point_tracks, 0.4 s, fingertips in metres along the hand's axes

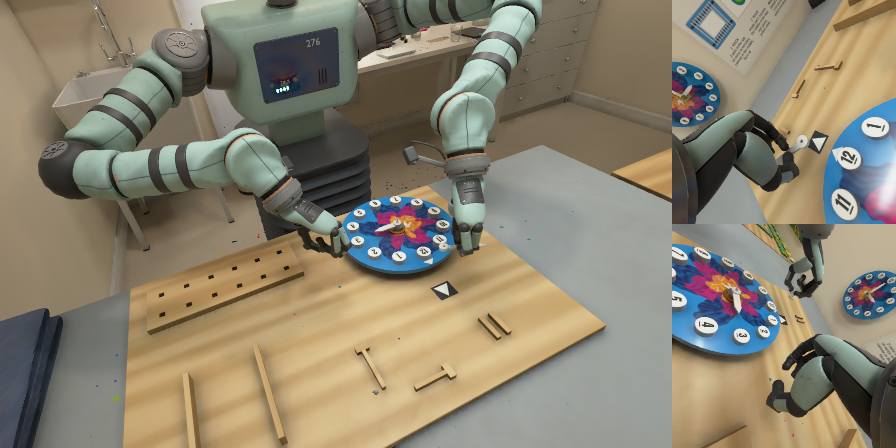R -16 52 600, 11 77 63, 89 21 -41, 9, tips 14 24 91, 15 55 92, 5 37 62. L 198 40 563, 11 78 62, -3 -62 79, 0, tips 15 -29 91, 16 -46 92, 5 -37 55. Base. Camera 480, -10 -78 -62
0: (315.7, 195.5, 0.525)
1: (318.2, 251.6, 0.606)
2: (333.2, 255.8, 0.595)
3 thumb: (0.014, 0.024, 0.091)
4 index: (0.015, 0.055, 0.092)
5 middle: (0.005, 0.037, 0.062)
10: (468.9, 184.1, 0.489)
11: (457.8, 243.8, 0.571)
12: (461.7, 252.3, 0.555)
13 thumb: (0.015, -0.029, 0.091)
14 index: (0.016, -0.046, 0.092)
15 middle: (0.005, -0.037, 0.055)
base: (0.000, 0.000, 0.000)

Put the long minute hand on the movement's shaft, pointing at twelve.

0: (315.7, 195.5, 0.525)
1: (318.1, 251.6, 0.606)
2: (333.2, 255.8, 0.594)
4 index: (0.014, 0.055, 0.091)
5 middle: (0.006, 0.037, 0.062)
10: (433.5, 170.8, 0.527)
11: (431.0, 228.6, 0.608)
12: (426.5, 235.5, 0.596)
13 thumb: (0.015, -0.033, 0.089)
14 index: (0.017, -0.042, 0.090)
